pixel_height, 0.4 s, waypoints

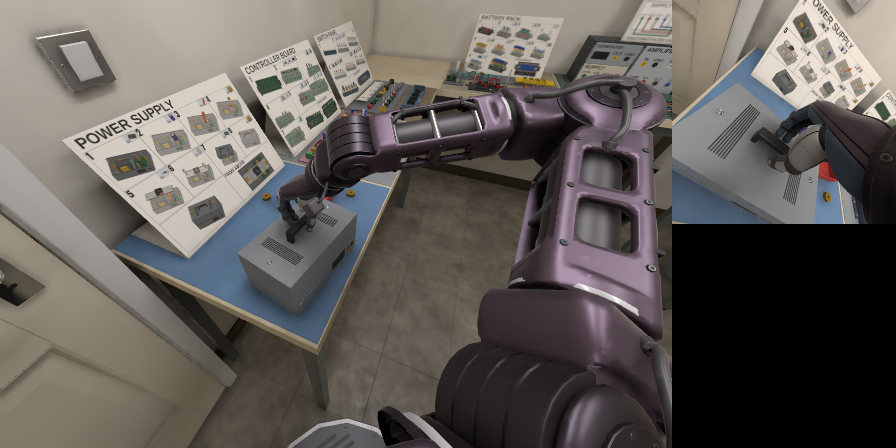R -67 341 337, 0 100 0, -83 0 56, 25, tips 13 20 105, 20 58 105, 5 58 105, -8 33 55, -18 32 50. Base. Head -31 46. Camera 483, 0 72 70, 100 0 0

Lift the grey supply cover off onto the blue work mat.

R299222140500500500499t500500500i500500500m500500500r500500500l500500499 B500500500
